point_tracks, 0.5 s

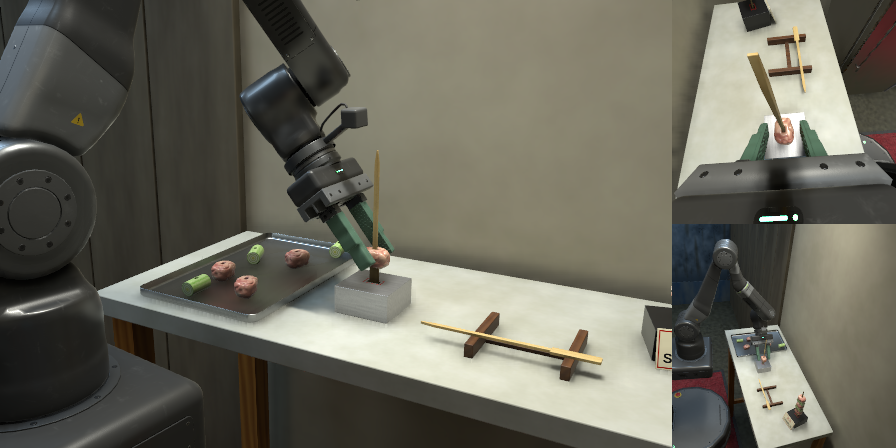R 46 36 831, 54 83 -9, -50 23 -84, 44. Camera 332, 0 -96 -27
0: (319.7, 171.5, 0.842)
1: (383.7, 245.1, 0.858)
2: (360.3, 259.0, 0.804)

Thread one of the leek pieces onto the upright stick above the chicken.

0: (254.8, 153.4, 0.891)
1: (318.0, 220.5, 0.920)
2: (297.0, 233.8, 0.858)
